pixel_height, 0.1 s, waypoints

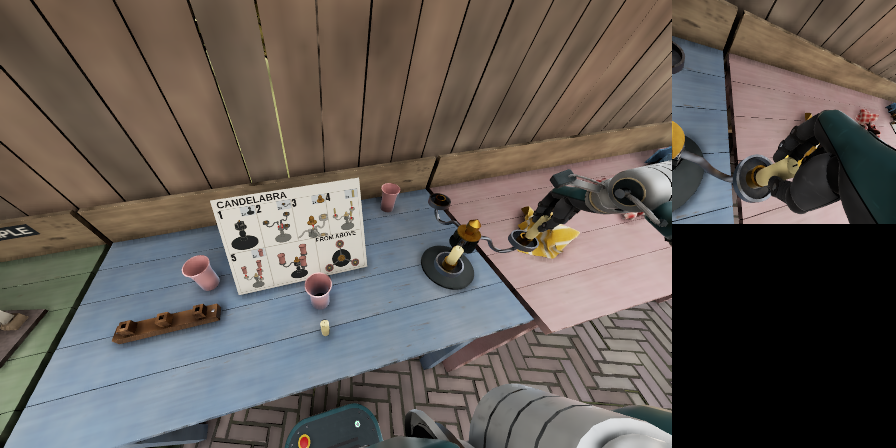R 510 410 379, -1 100 1, 36 0 93, 15, tips 15 32 124, 21 62 125, 4 62 125, -13 57 122, -27 59 110. Base. Camera 665, 0 74 68, 100 0 0

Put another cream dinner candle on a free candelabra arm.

R539222250500499501486t502513496i499491497m500496499r500500500 B500500500
